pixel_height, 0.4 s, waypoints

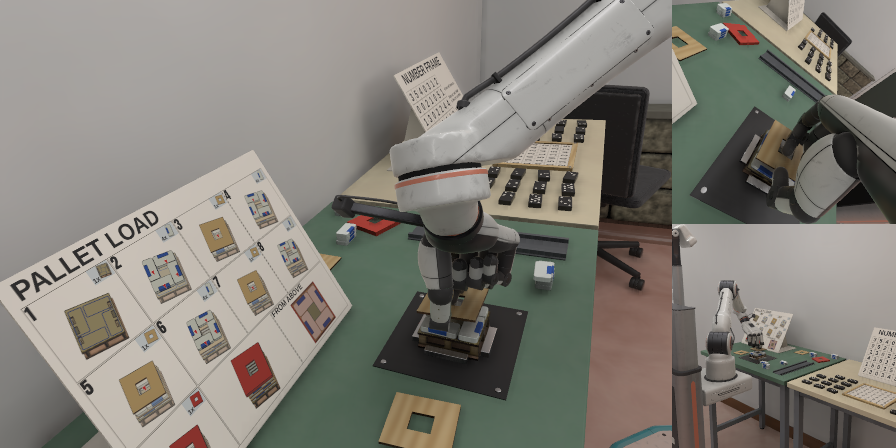R 123 424 589, 0 100 1, 44 0 90, 10, tips 25 43 155, 25 85 157, 9 64 89, -14 60 80, -31 60 72. Base. Camera 483, -4 42 91, 100 9 0

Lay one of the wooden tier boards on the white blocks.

R450316056499500500490t501507498i501494497m500500500r500500500l501500500 B500500500
